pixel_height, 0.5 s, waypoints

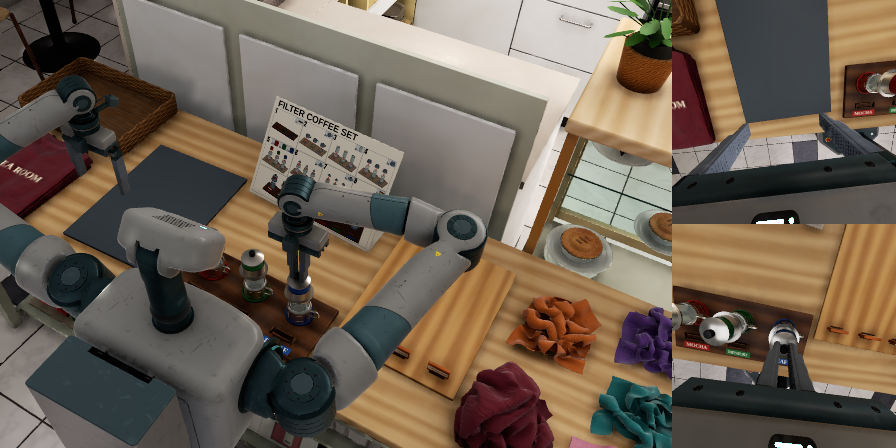R -46 1201 952, 0 100 0, 89 0 -46, 15. L -551 1145 1199, 0 100 0, 89 0 -46, 128. Base. Camera 1381, 3 73 68, 100 -3 0

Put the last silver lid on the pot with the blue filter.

R298274179500500500514 L102179235 B500500500
